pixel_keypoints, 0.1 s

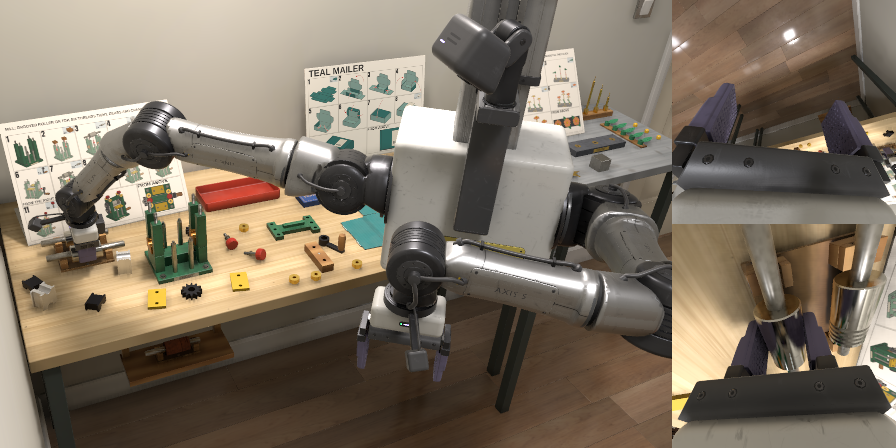R -596 60 1688, -16 71 69, -43 -68 60, 40. L 90 188 986, -7 84 54, -98 -15 11, 94. Base. Camera 1043, 7 -84 -54

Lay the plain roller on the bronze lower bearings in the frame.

R246463484252529487248508483 L574598500 B500500500
